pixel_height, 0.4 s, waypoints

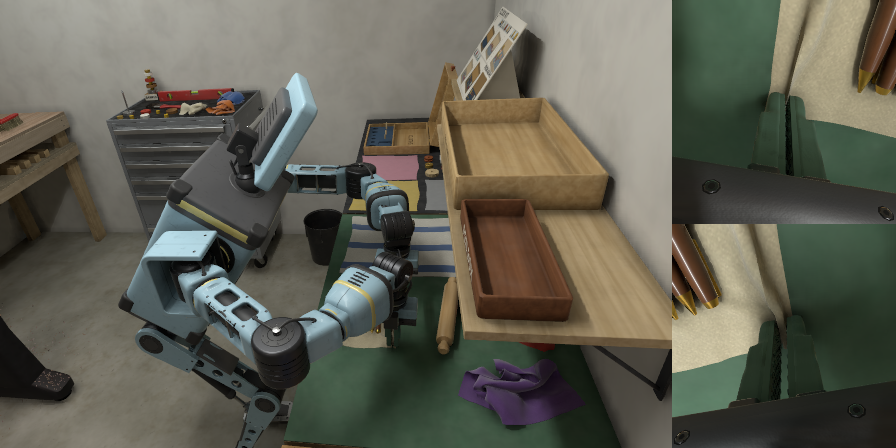R 72 816 793, -1 100 0, 98 1 -21, 7. L 105 817 981, 1 100 0, -98 1 20, 2. Base. Camera 833, -4 52 86, 100 8 0

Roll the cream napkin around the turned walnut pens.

R404337018500497499501 L406287017500498500498
